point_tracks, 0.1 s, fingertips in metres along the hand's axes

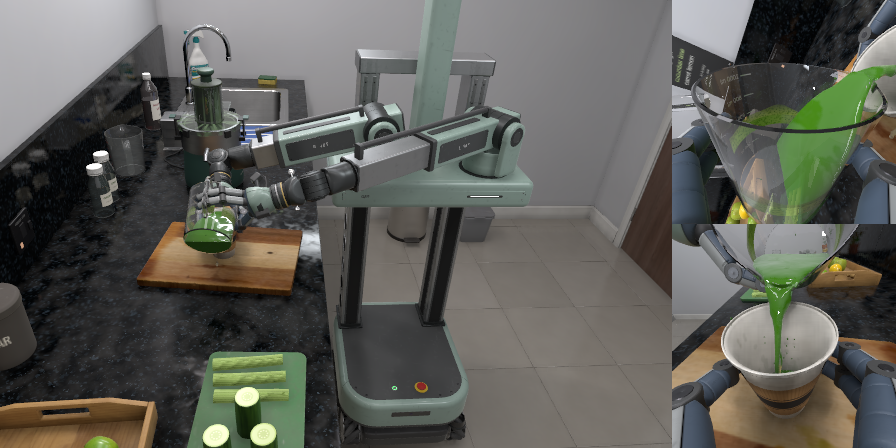R -296 13 1301, 16 78 -60, -98 6 -18, 71, tips 0 -46 146, 12 43 147, -12 41 146. L -284 -17 1160, -96 29 4, 19 54 82, 107, tips 0 64 146, 12 -60 147, -12 -60 147. Camera 797, 5 -85 -52
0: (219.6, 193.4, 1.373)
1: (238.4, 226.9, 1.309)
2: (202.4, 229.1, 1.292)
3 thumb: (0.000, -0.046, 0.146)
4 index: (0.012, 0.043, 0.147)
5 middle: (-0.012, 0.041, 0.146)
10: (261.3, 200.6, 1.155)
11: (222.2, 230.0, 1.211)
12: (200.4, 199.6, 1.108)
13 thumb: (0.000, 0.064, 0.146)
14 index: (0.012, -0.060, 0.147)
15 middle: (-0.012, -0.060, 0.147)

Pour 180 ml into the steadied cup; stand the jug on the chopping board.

0: (219.6, 193.4, 1.373)
1: (237.7, 227.0, 1.309)
2: (203.0, 229.0, 1.293)
3 thumb: (0.000, -0.044, 0.146)
4 index: (0.012, 0.042, 0.147)
5 middle: (-0.012, 0.041, 0.147)
10: (261.4, 199.4, 1.156)
11: (221.0, 227.9, 1.205)
12: (201.9, 200.0, 1.115)
13 thumb: (0.000, 0.025, 0.145)
14 index: (0.012, -0.032, 0.148)
15 middle: (-0.012, -0.031, 0.148)
